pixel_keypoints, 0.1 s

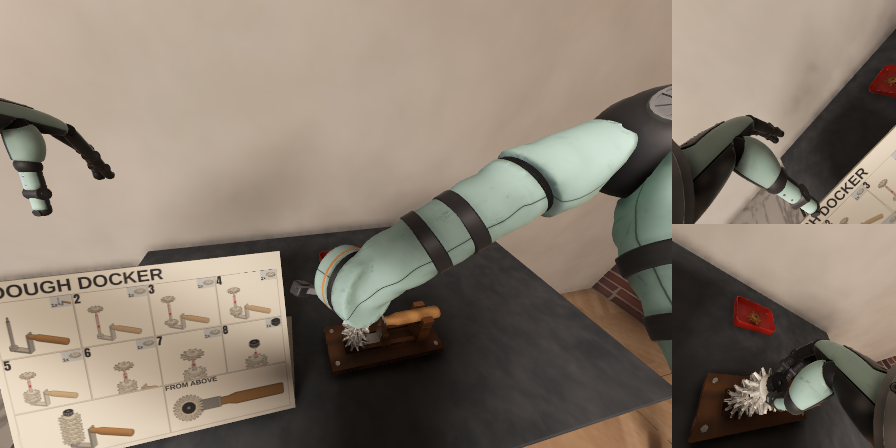R 44 160 431, -4 82 57, 43 -50 75, 22, tips 12 22 104, 20 56 105, 5 56 105. L -331 -47 286, -3 82 57, 14 57 -81, 81, tips 13 10 103, 18 -89 104, 3 -90 105. Base. Camera 532, 3 -82 -58

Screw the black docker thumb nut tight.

R528555498516636497527609502t500499500i500501500m500501500 L164276499 B500500500
